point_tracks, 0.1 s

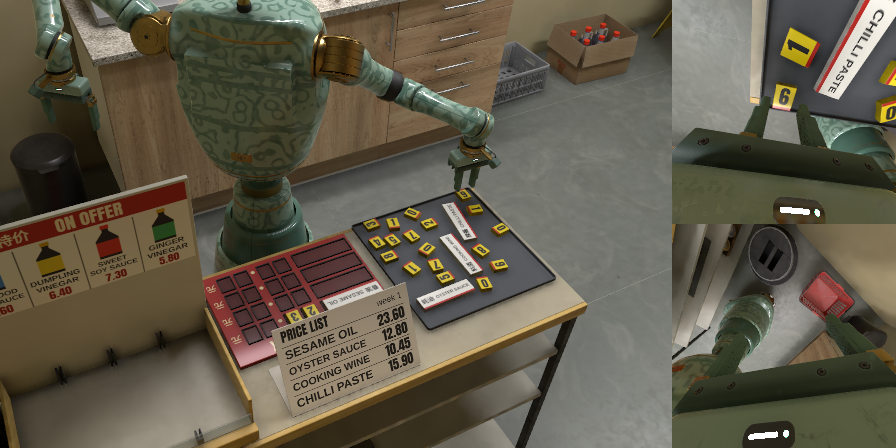R -654 -256 1780, -3 73 68, -97 -17 15, 110. L 366 -112 2031, -3 73 68, -91 26 -32, 38. Base. Camera 2140, 3 -73 -68
0: (61.5, 78.3, 1.698)
1: (96.9, 124.1, 1.770)
2: (49.0, 116.3, 1.789)
10: (470.3, 149.9, 1.949)
11: (455.0, 186.1, 2.022)
12: (472.4, 181.2, 2.040)
base: (0.000, 0.000, 0.000)

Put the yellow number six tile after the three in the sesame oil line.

0: (61.5, 78.4, 1.698)
1: (96.9, 124.2, 1.770)
2: (48.9, 116.4, 1.789)
10: (469.8, 152.3, 1.954)
11: (454.6, 188.4, 2.027)
12: (471.9, 183.4, 2.045)
